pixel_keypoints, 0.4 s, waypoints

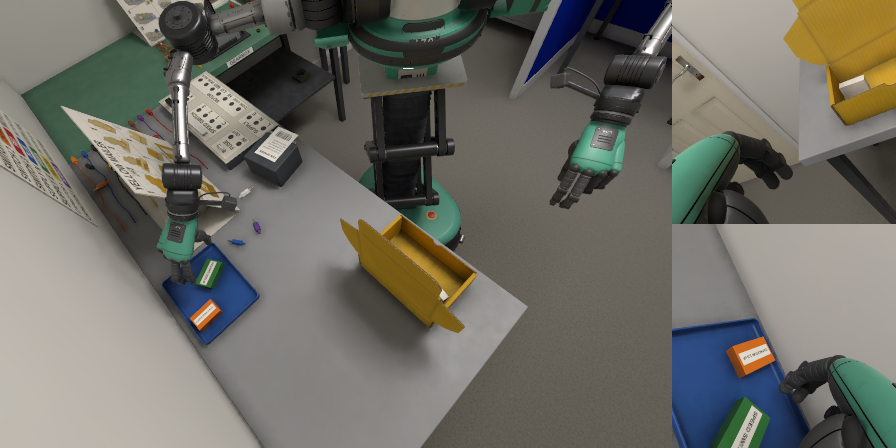R -326 85 769, -5 44 90, -26 86 -44, 84, tips 15 -3 124, 24 96 125, 6 96 125, -10 41 66, -22 39 60. L 460 -73 661, 6 60 80, 45 -73 51, 60, tips 15 -9 124, 24 -84 125, 6 -84 125, -10 -40 66, -22 -39 60. Base. Camera 1559, -12 -48 -87

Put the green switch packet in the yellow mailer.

R357549580381548566364600573t500500500i500500500m500500500r500500500l500500500 L757375498724427496721464501t500500500i500500500m500500500r500500500l500500500 B500500500
